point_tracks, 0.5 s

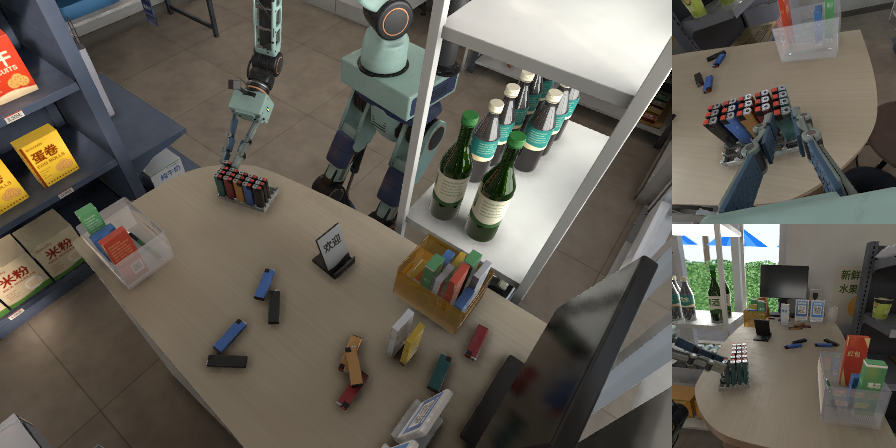R -270 -169 1154, -31 94 -13, -93 -28 23, 22. Base. Camera 866, 0 -63 -77
0: (246.4, 115.5, 1.170)
1: (237.9, 159.7, 1.149)
2: (223.5, 155.7, 1.159)
base: (0.000, 0.000, 0.000)

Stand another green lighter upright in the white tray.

0: (244.6, 116.3, 1.161)
1: (235.3, 161.1, 1.147)
2: (223.9, 157.8, 1.155)
